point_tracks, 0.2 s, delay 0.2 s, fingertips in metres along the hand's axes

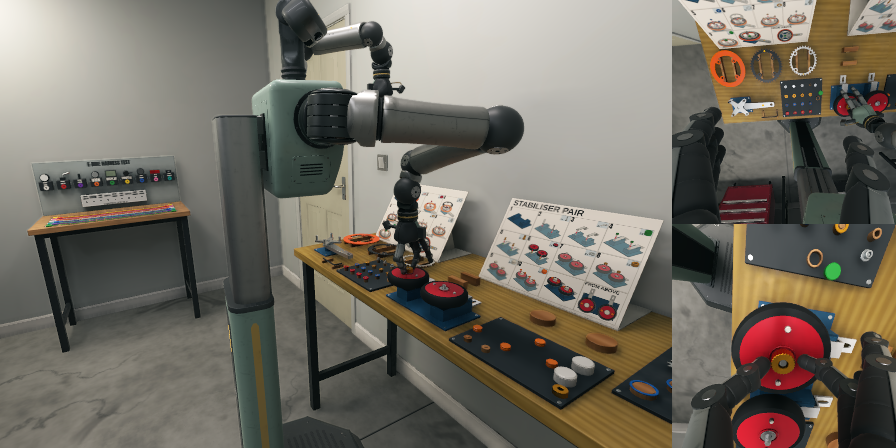R 220 128 1093, 7 96 28, 72 -24 65, 29, tips 0 -24 144, 23 86 142, 0 23 147, -23 85 142. L 164 -366 1304, 3 97 24, 36 21 -91, 126, tips 0 76 145, 23 -74 147, 0 -74 147, -23 -74 147. Base. Camera 495, -3 -97 -24
0: (406.9, 227.4, 1.060)
1: (402.8, 268.0, 1.077)
2: (412.3, 262.8, 1.109)
3 thumb: (0.000, -0.024, 0.144)
4 index: (0.023, 0.086, 0.142)
5 middle: (0.000, 0.023, 0.147)
6 ring: (-0.023, 0.085, 0.142)
10: (380.6, 86.3, 1.275)
11: (390.7, 120.8, 1.238)
12: (371.5, 122.4, 1.371)
13 thumb: (0.000, 0.076, 0.145)
14 index: (0.023, -0.074, 0.147)
15 middle: (0.000, -0.074, 0.147)
16 ring: (-0.023, -0.074, 0.147)
base: (0.000, 0.000, 0.000)

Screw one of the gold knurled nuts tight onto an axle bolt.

0: (407.4, 227.1, 1.057)
1: (405.0, 268.2, 1.070)
2: (409.8, 262.0, 1.113)
3 thumb: (0.000, -0.025, 0.144)
4 index: (0.023, 0.100, 0.132)
6 ring: (-0.023, 0.100, 0.131)
10: (380.6, 86.3, 1.275)
11: (390.7, 120.8, 1.238)
12: (371.5, 122.4, 1.370)
